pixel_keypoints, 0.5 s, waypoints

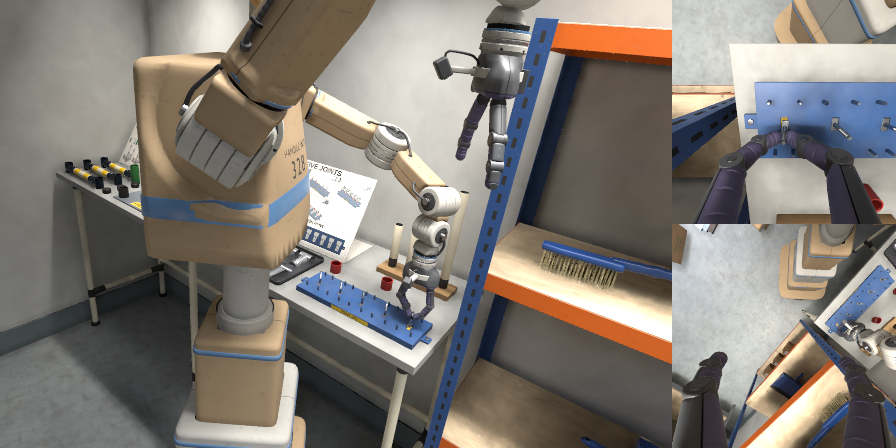R 202 -88 615, -11 91 39, 0 -39 92, 126, tips 0 -74 146, 0 74 147. L 197 229 1085, -11 91 39, -82 -30 48, 2, tips 0 10 146, 0 -9 147. Base. Camera 670, 10 -92 -39

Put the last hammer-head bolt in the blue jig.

R658280500 L583574502572633500577636504t500497499i500505498 B500500500
